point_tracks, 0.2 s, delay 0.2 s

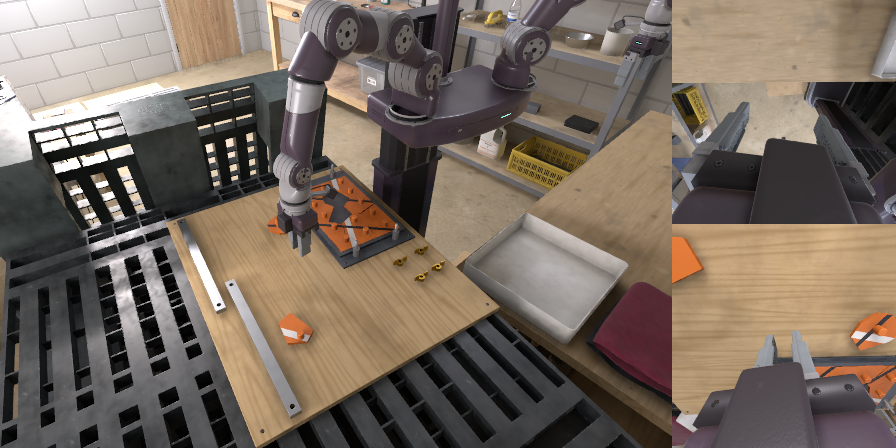R -86 55 983, 1 75 66, -65 -50 58, 24. L 878 -434 1202, 2 76 65, -87 34 -37, 94. Base. Camera 1672, -1 -76 -65
0: (295.8, 207.1, 0.904)
1: (305.0, 250.3, 0.970)
2: (294.3, 240.8, 0.996)
10: (650.2, 34.2, 1.124)
11: (618.6, 81.0, 1.181)
12: (641.5, 73.2, 1.223)
base: (0.000, 0.000, 0.000)

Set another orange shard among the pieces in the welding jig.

0: (293.9, 244.9, 0.812)
1: (310.0, 295.8, 0.866)
2: (287.0, 273.2, 0.915)
10: (650.1, 34.1, 1.124)
11: (618.5, 80.9, 1.181)
12: (641.4, 73.2, 1.223)
